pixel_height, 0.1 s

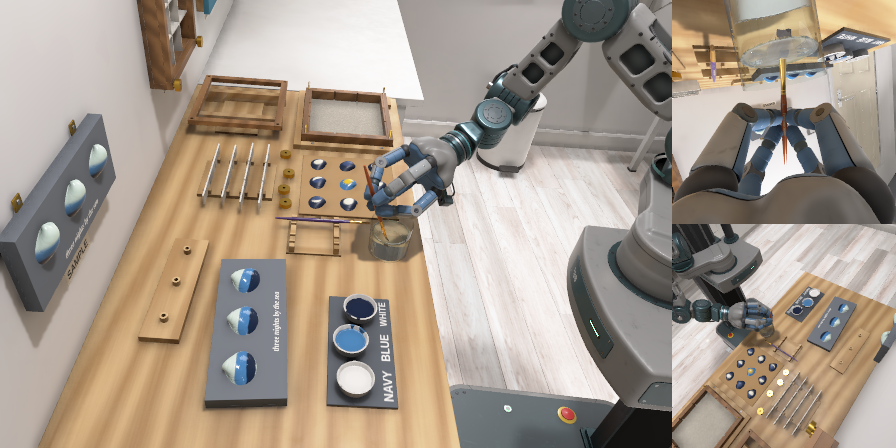R 116 548 719, -77 30 -56, 12 -79 -60, 12, tips 0 -15 157, 15 0 157, 0 16 156, -14 0 157. Base. Camera 670, 5 64 76, 100 -8 0

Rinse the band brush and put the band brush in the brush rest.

R379192122500500500488t501506497i488496494m503492496r508496496 B500500500
